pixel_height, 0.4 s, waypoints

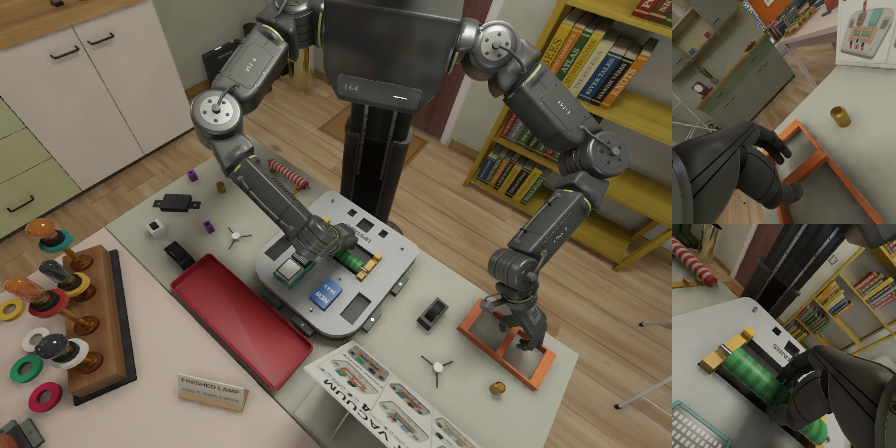R 34 736 441, 1 100 -1, 64 0 77, 23, tips 13 21 104, 20 56 105, 5 56 105, -9 36 47, -18 35 43. L 429 753 233, 0 100 0, -72 0 70, 32, tips 13 -17 104, 20 -61 105, 5 -61 105, -8 -34 56, -18 -33 50. Base. Camera 813, 3 82 57, 100 -4 0

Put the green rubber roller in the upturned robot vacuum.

R336250066500500500485t501516496i499492498m500492497r500500500l500500500 L512335060500500500501t500501500i500500500m500500500r500500501l500500500 B500500500
